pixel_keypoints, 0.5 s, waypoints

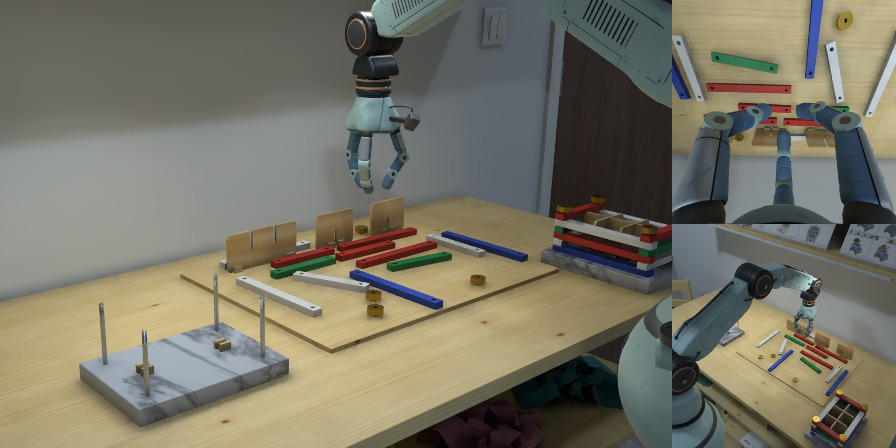R 63 -73 1488, 0 96 27, -98 6 -21, 34, tips 0 -25 147, 22 12 147, -22 12 147. Base. Camera 514, 1 -96 -28

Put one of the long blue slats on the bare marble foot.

R503375561507464576477461575t500500500i500500500m500500500 B500500500
